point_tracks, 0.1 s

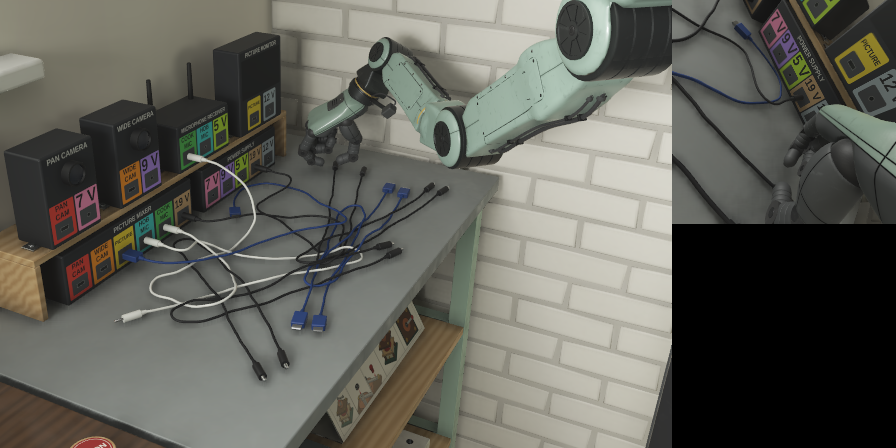R -11 -126 1740, 2 77 63, -100 5 -3, 11, tips 22 35 129, 23 78 131, 8 52 90, -14 49 80. Base. Camera 707, 2 -89 -46
0: (328.4, 114.6, 1.664)
1: (337.0, 163.0, 1.741)
2: (322.3, 163.7, 1.740)
3: (0.022, 0.035, 0.129)
4: (0.023, 0.078, 0.131)
5: (0.008, 0.052, 0.090)
6: (-0.014, 0.049, 0.080)
base: (0.000, 0.000, 0.000)

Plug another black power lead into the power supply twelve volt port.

0: (328.3, 114.2, 1.664)
1: (337.0, 162.6, 1.740)
2: (322.4, 163.3, 1.740)
4: (0.023, 0.077, 0.131)
